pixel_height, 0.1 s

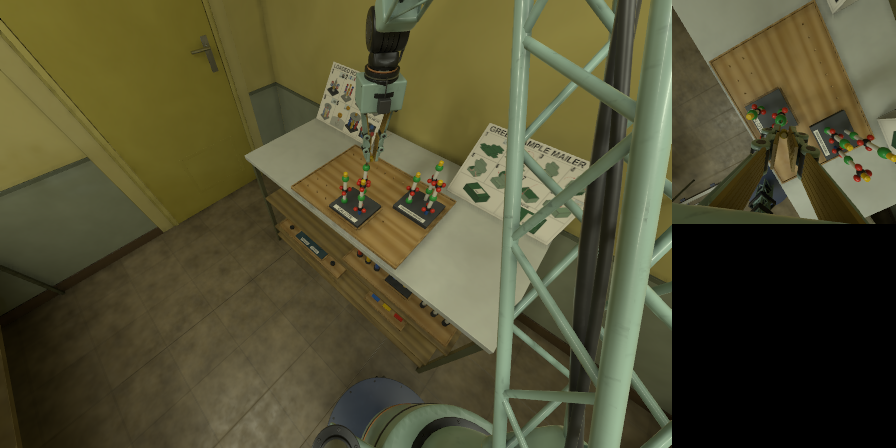R 122 514 683, 1 100 -2, 99 -1 17, 15. Base. Camera 784, 0 80 60, 100 0 0

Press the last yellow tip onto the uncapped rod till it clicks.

R367152262502500501497 B500500500
